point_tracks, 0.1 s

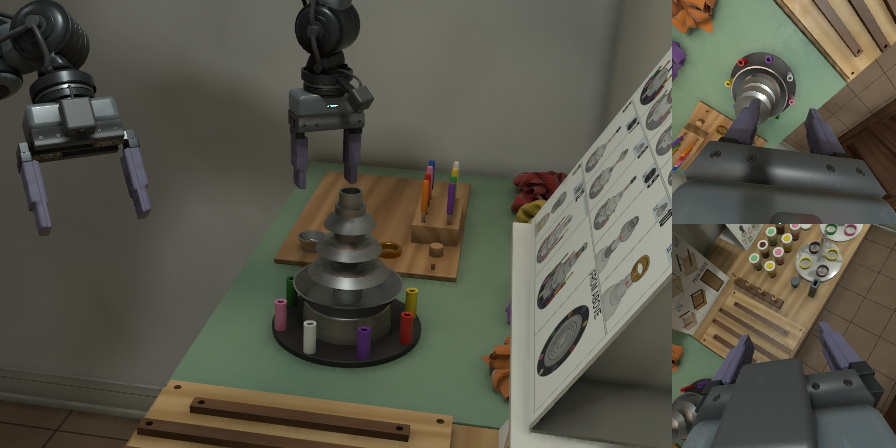R -257 -12 940, 29 93 -22, -88 17 -45, 94. L -15 -68 1245, -2 92 39, -94 11 -31, 64. Camera 1561, 2 -92 -39
0: (67.3, 109.8, 0.966)
1: (145.2, 203.5, 0.966)
2: (37.8, 221.1, 0.915)
10: (325.7, 91.0, 1.199)
11: (295.9, 177.4, 1.232)
12: (352.3, 171.7, 1.259)

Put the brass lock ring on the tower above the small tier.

0: (67.7, 109.7, 0.966)
1: (145.5, 203.4, 0.966)
2: (38.0, 220.9, 0.915)
10: (341.4, 81.7, 1.252)
11: (313.1, 165.7, 1.281)
12: (363.9, 158.5, 1.317)
